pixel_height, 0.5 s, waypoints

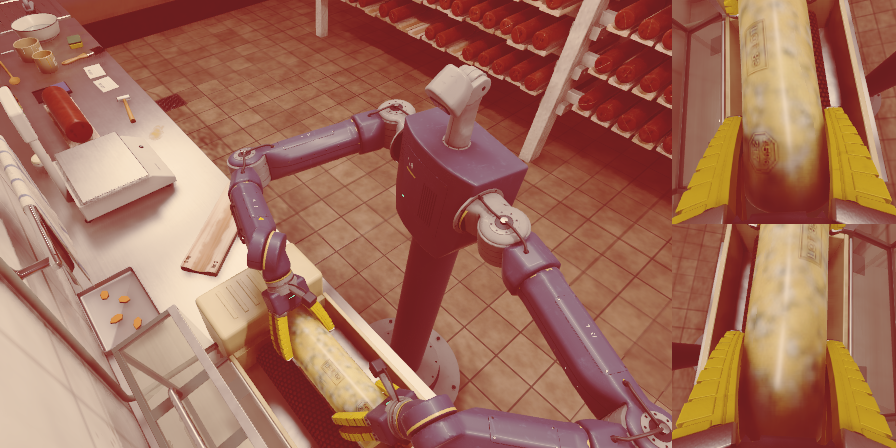R -64 924 472, 34 82 -46, -78 -3 -63, 92. L 55 924 326, -44 80 41, 77 10 63, 93. Camera 1102, 0 74 67, 100 0 0

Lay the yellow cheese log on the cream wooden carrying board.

R293302250500507500490 L343368251498506501490
